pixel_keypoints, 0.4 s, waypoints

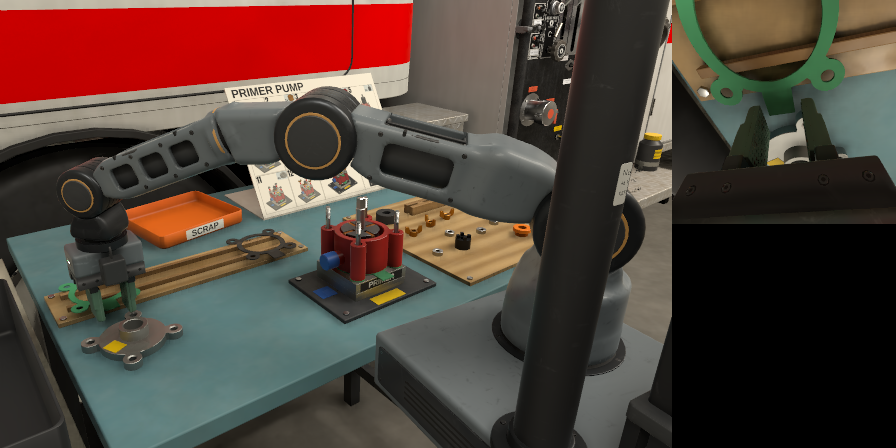R -337 122 843, -1 92 40, 80 -23 55, 35. Base. Camera 466, 1 -92 -39

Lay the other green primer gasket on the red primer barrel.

R266515502 B500500500
